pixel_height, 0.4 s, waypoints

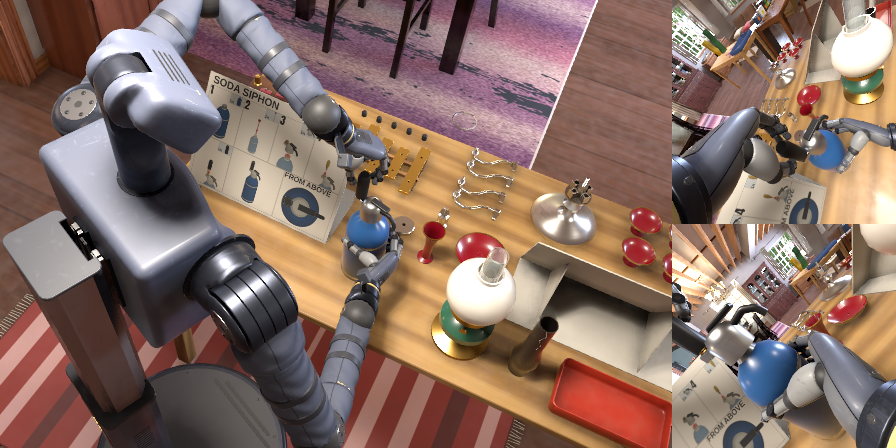R 180 1249 884, -33 13 94, 94 -1 33, 94, tips 15 -11 123, 21 97 125, 4 98 125, -12 96 122, -27 93 108. L 148 1081 913, -1 100 -1, -96 -1 -28, 31, tips 14 -24 124, 24 -70 125, 6 -70 126, -10 -40 66, -21 -39 59. Base. Camera 1392, 7 81 59, 100 -8 0

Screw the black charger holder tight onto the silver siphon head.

R368236137499500501485t496528504i499481501m500490500r500495501l499500500 L364178310501405500499t500500500i500500500m500500500r500501499l500500500 B500500500
